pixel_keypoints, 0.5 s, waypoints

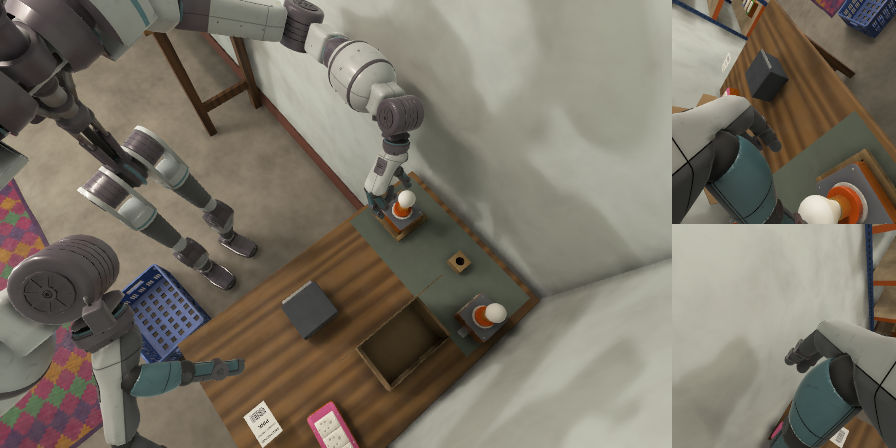R -172 260 483, 76 42 49, -42 90 -12, 119, tips 21 -14 152, 30 130 154, 6 130 155. L 159 -70 993, 45 46 76, 65 -75 7, 63, tips 21 0 153, 21 -114 155, 9 -54 92. Base. Camera 1083, 0 -36 -93

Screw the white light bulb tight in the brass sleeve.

R278762500396712500348857500t500500500 L511451469533456488525502470t500503500i500497499m500500501 B500500500
